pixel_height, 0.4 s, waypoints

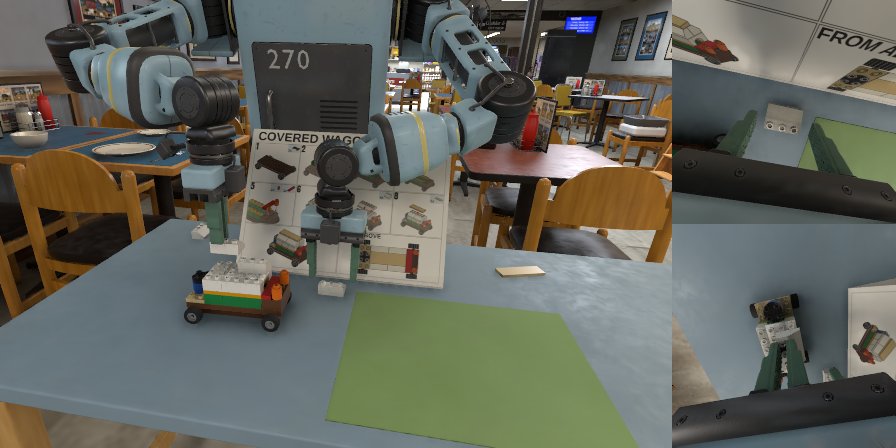R -184 262 596, 0 100 0, 13 0 99, 9. L 2 362 657, 0 100 -1, 98 0 -18, 66. Base. Camera 401, 1 37 93, 100 -2 0

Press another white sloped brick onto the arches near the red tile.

R217242123500499500491 L332282018500500500500 B500500500
